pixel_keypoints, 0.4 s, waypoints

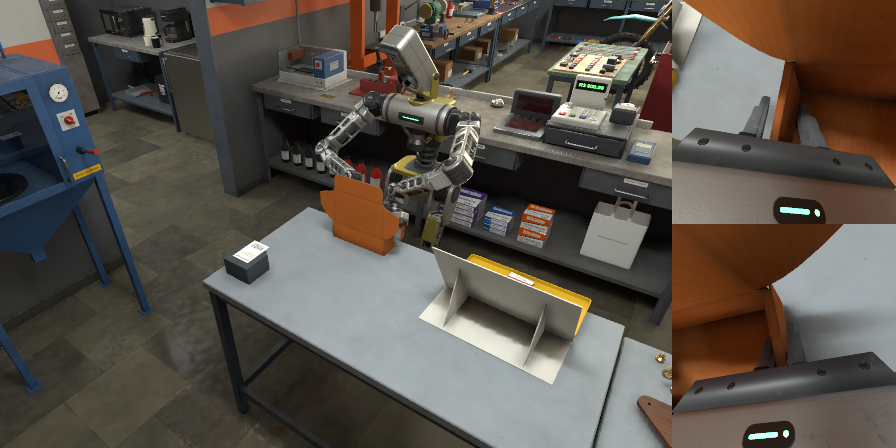R 16 12 1877, -25 95 19, -81 -31 50, 9. L 211 75 1748, -13 98 -17, -75 2 67, 39. Base. Camera 1883, -3 -83 -56

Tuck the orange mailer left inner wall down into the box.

R510463503505505504501503501 L557491508548536506559537511 B500500500
